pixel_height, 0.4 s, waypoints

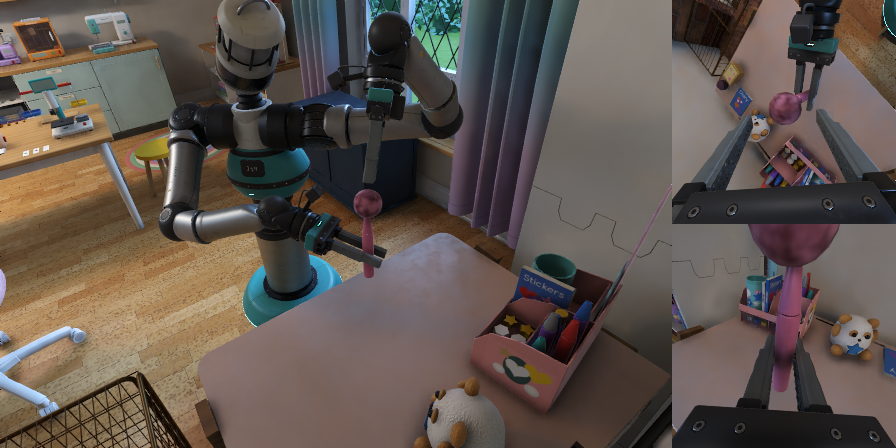R 39 485 550, 88 26 -39, -40 -2 -92, 19. L 33 325 584, -20 88 -43, 10 46 88, 80. Camera 645, -5 59 81, 100 8 0

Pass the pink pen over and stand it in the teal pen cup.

R377256161500500500490 L367203274
